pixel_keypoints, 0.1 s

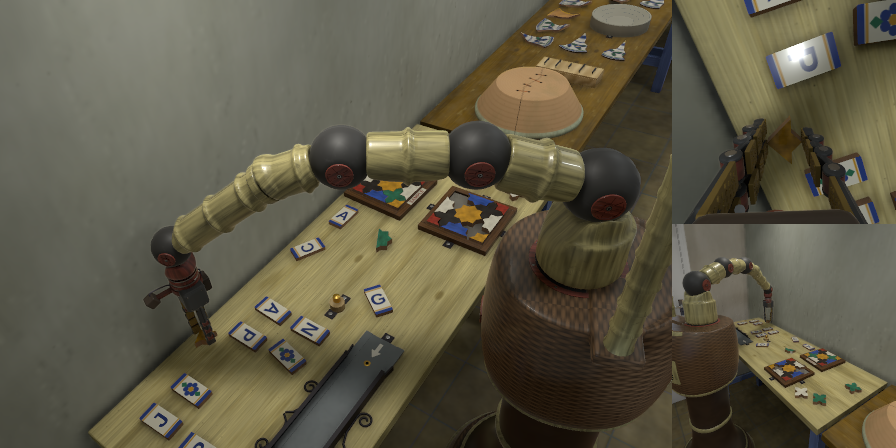R -308 250 1337, 9 74 67, 59 50 -63, 39. Base. Camera 1963, -8 -74 -67

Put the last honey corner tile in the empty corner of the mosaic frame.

R372577500379618498389639501 B500500500
